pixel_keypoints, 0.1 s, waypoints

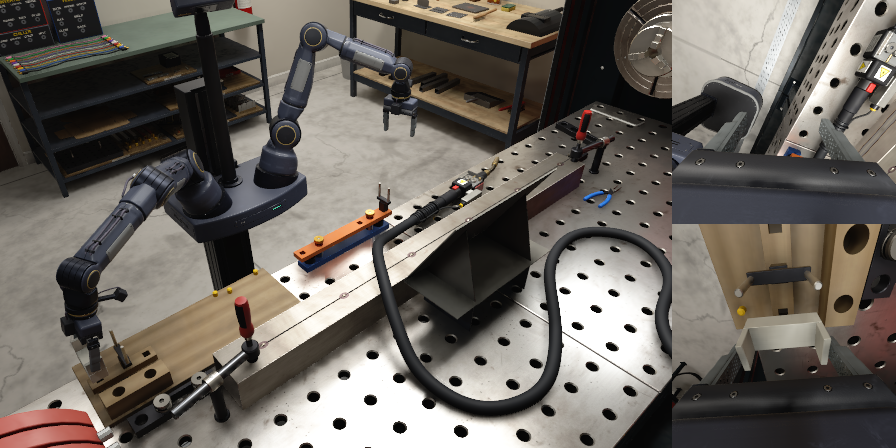R -597 307 1301, -14 87 47, 64 44 -63, 101. L 228 -339 1958, 3 81 59, 86 28 -42, 92. Base. Camera 1988, -2 -81 -59

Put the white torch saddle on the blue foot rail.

R246621491241662489258702493 L563312501576363500548354501 B500499500
